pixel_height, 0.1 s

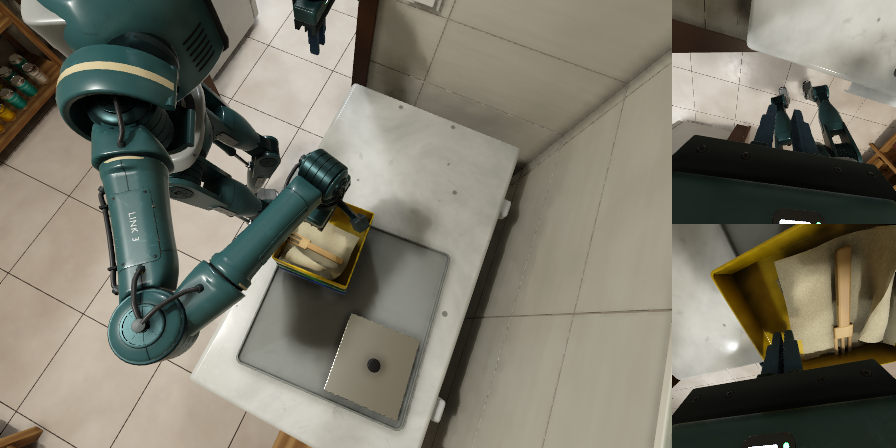R -8 651 229, 2 100 5, -50 6 -86, 4. L -32 571 609, 0 100 -1, -37 -1 -93, 22. Base. Camera 779, 2 95 30, 100 -2 0

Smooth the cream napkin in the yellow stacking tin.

R326212126500500500503 L317043208 B500500500
